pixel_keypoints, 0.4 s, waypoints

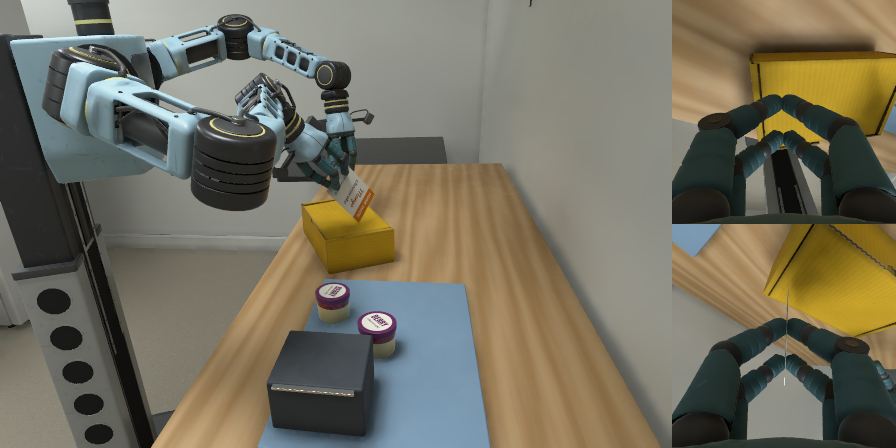R 3 -94 928, 61 57 55, -65 -5 76, 0, tips 19 -4 131, 19 9 131, -19 7 130, -19 -5 130. L 18 -138 1138, 12 97 20, 26 16 -95, 0, tips 19 4 131, 19 -9 131, -19 -7 130, -19 6 130. Base. Camera 474, -6 -92 -38

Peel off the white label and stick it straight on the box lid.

R463366560506419551498426546t500506498i500492497m500493498r500507497 L501342500t500497499i500503498m500503499r500496499 B500500500
